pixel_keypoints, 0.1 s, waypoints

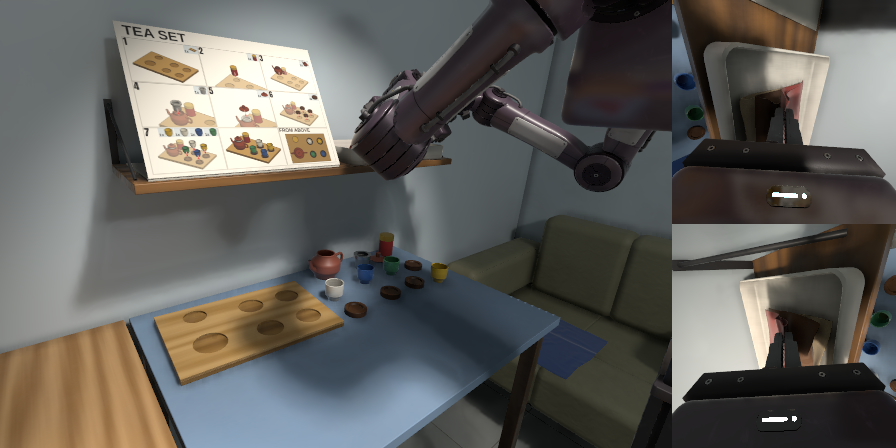R 223 -249 1107, -51 40 76, 36 90 -23, 2. L 69 -218 989, -50 41 76, -36 -90 24, 2. Base. Camera 502, 5 -95 -31

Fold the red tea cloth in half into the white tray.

R603341495574375494576381496 L555339494526377494528385496 B500500500
